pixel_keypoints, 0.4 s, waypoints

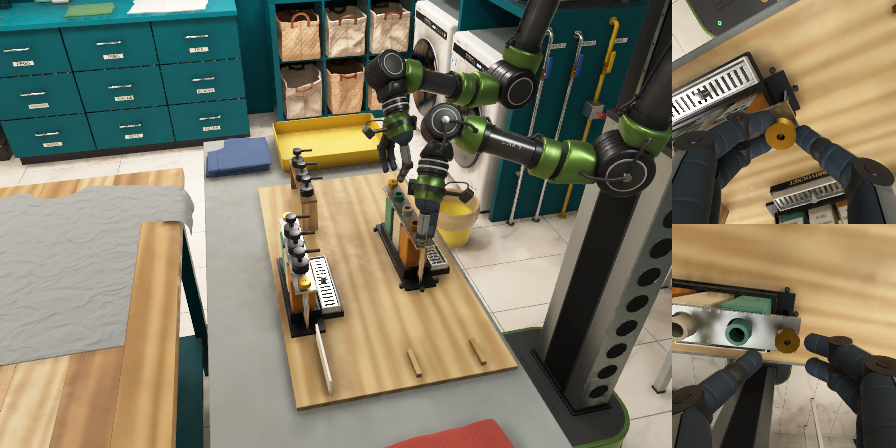R 142 -128 1280, 1 81 59, -41 -53 74, 36, tips 0 -27 146, 12 25 146, -12 25 146. L 186 25 1121, 1 79 61, -31 58 -75, 17, tips 0 17 145, 12 -17 146, -12 -17 146. Base. Camera 835, -1 -81 -59

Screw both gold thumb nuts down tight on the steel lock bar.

R560358507564434505549417507t500499500i500500500m500500500 L592445502586520506587512495t500489496i500510497m500510497 B500500500
